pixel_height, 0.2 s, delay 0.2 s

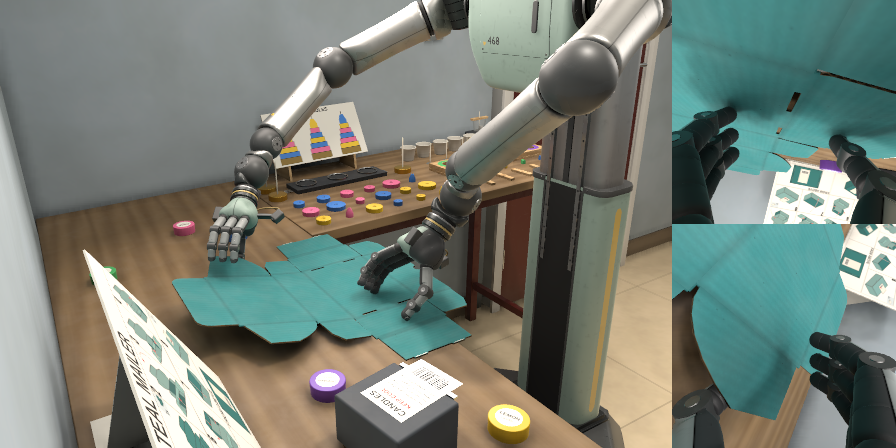R -241 502 1074, -15 57 -81, -5 -82 -57, 51, tips 0 -35 145, 23 34 147, 0 34 146, -23 34 146. L 75 539 975, -62 72 -31, 57 13 -81, 92, tips 0 56 145, 23 -54 146, 0 -54 146, -23 -54 146. Base. Camera 566, -2 37 93, 100 5 0

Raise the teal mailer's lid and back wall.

R236245102504477522499t500501500i500500500m500500500r500500500 L388300015502500499501t500500500i500501500m500500500r500500500 B500500500
